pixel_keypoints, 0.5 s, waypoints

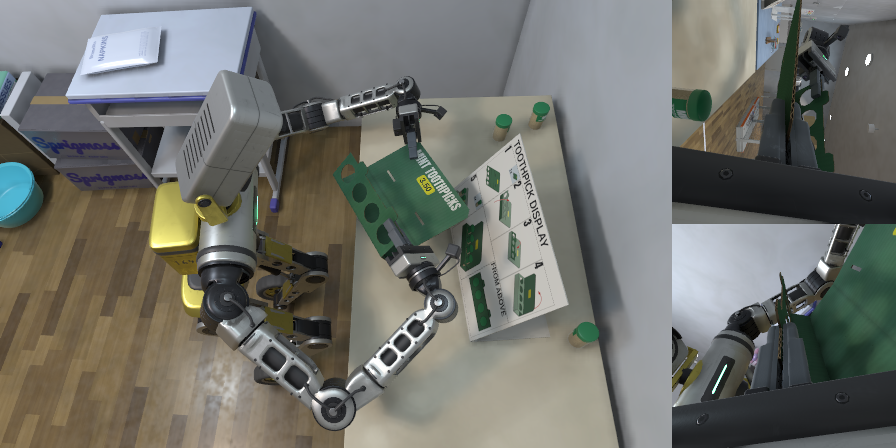R 122 3 1020, -43 -78 46, 70 3 71, 2. L 198 -174 1178, 2 91 -41, -25 -39 -89, 1. Base. Camera 1172, -11 -46 -88

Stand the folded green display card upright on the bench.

R586568520558501521560504518 L567324463572386476573388469 B500500500
